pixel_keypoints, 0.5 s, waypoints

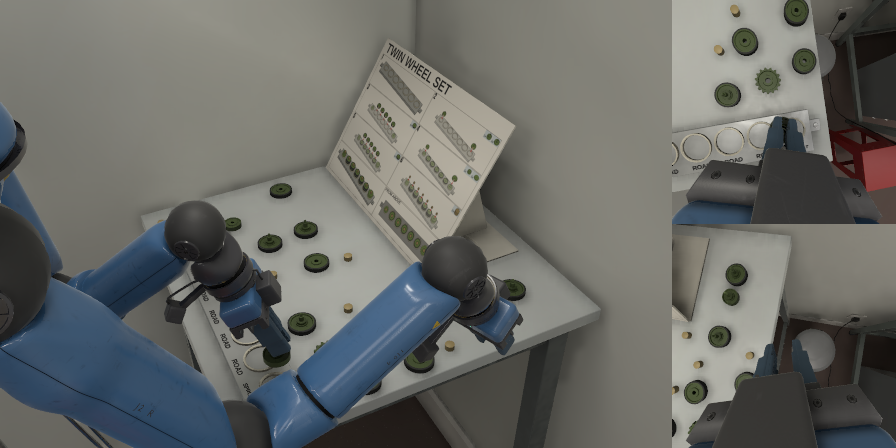R 223 159 985, 39 48 79, 70 40 -59, 24. L -82 167 994, 41 71 57, 8 59 -80, 8. Base. Camera 1596, -4 -81 -59

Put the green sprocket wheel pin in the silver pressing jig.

R637617500643656500670679500 L397625494439715497439699491 B500500500
